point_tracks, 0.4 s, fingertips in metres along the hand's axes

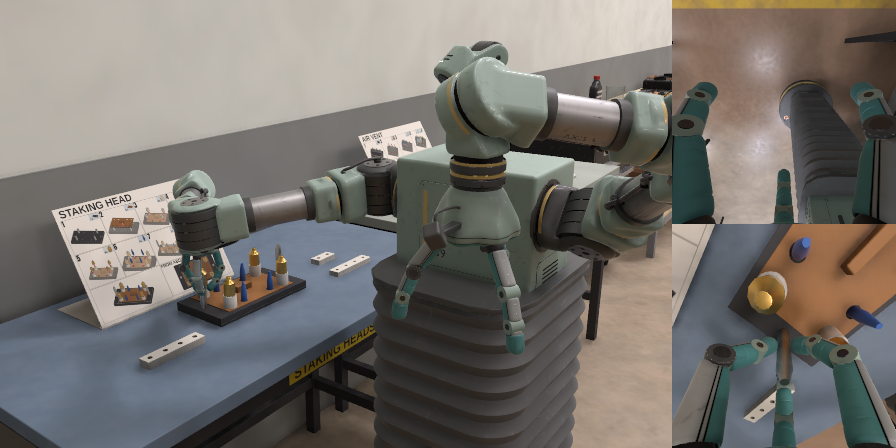R -317 150 1631, 3 95 30, 88 12 -47, 19, tips 0 -17 145, 15 9 146, -16 9 145. L 156 100 786, 2 95 30, -99 -2 14, 142, tips 0 82 147, 71 -41 147, -71 -41 147. Base. Camera 698, -2 -95 -30
0: (197.5, 238.1, 1.595)
1: (195.4, 284.6, 1.640)
2: (208.2, 287.3, 1.622)
3 thumb: (0.000, -0.017, 0.145)
4 index: (0.015, 0.009, 0.146)
5 middle: (-0.016, 0.009, 0.145)
10: (475.0, 209.6, 0.751)
11: (399.8, 307.3, 0.798)
12: (543.9, 313.2, 0.775)
13 thumb: (0.000, 0.082, 0.147)
14 index: (0.071, -0.041, 0.147)
15 middle: (-0.071, -0.041, 0.147)
base: (0.000, 0.000, 0.000)

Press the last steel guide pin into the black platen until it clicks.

0: (196.2, 222.3, 1.583)
1: (192.7, 269.3, 1.629)
2: (208.5, 272.5, 1.607)
3 thumb: (0.000, -0.022, 0.146)
4 index: (0.019, 0.011, 0.147)
5 middle: (-0.019, 0.011, 0.146)
10: (475.0, 209.6, 0.751)
11: (399.7, 307.3, 0.798)
12: (543.8, 313.3, 0.775)
